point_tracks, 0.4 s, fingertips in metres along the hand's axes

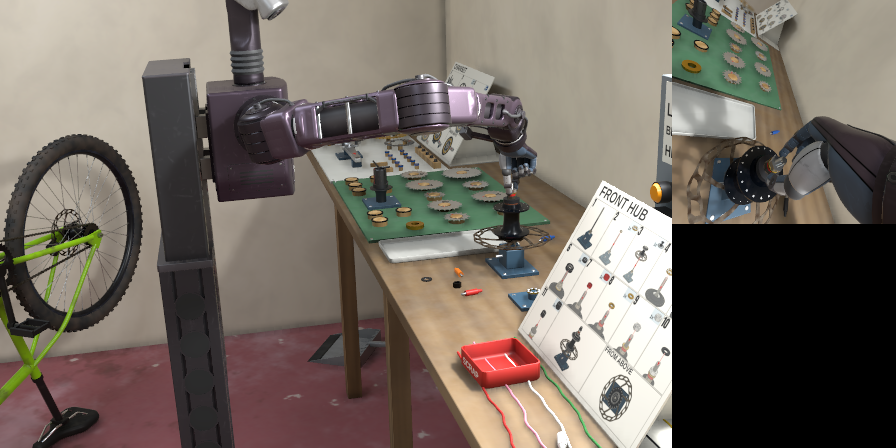R 364 -75 1790, 7 95 29, 48 -29 83, 14, tips 13 21 104, 13 58 105, 6 36 62, -8 34 55, -18 33 49. Base. Camera 673, -6 -95 -30
0: (511.1, 129.3, 1.755)
1: (508.8, 188.8, 1.776)
2: (514.0, 184.6, 1.804)
3 thumb: (0.013, 0.021, 0.104)
4 index: (0.013, 0.058, 0.105)
5 middle: (0.006, 0.036, 0.062)
6 ring: (-0.008, 0.034, 0.055)
7 little: (-0.018, 0.033, 0.049)
base: (0.000, 0.000, 0.000)

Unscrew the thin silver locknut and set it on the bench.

0: (511.2, 129.4, 1.755)
1: (503.9, 187.9, 1.785)
2: (517.9, 185.4, 1.797)
3 thumb: (0.014, 0.020, 0.104)
5 middle: (0.005, 0.036, 0.062)
7 little: (-0.017, 0.033, 0.049)
